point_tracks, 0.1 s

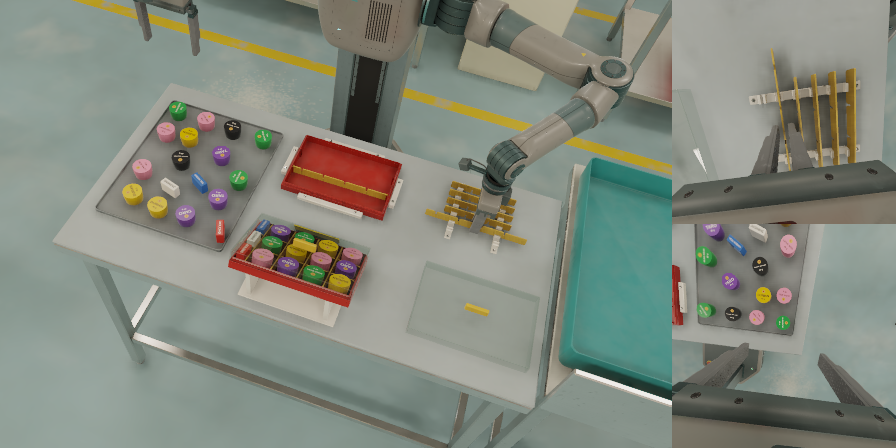R -429 -475 1572, -8 57 82, -94 -32 13, 128. L 366 3 1576, -8 57 82, 31 -76 57, 17. Base. Camera 1277, 8 -57 -81
0: (163.8, 1.1, 1.474)
1: (196.5, 49.1, 1.562)
2: (145.3, 33.4, 1.581)
10: (487.9, 196.3, 1.478)
11: (475.9, 218.7, 1.587)
12: (473.4, 229.5, 1.566)
base: (0.000, 0.000, 0.000)

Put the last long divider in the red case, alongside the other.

0: (163.9, 1.0, 1.474)
1: (196.6, 49.1, 1.562)
2: (145.3, 33.4, 1.581)
10: (487.9, 196.5, 1.478)
11: (475.3, 221.4, 1.581)
12: (473.9, 227.3, 1.570)
base: (0.000, 0.000, -0.001)
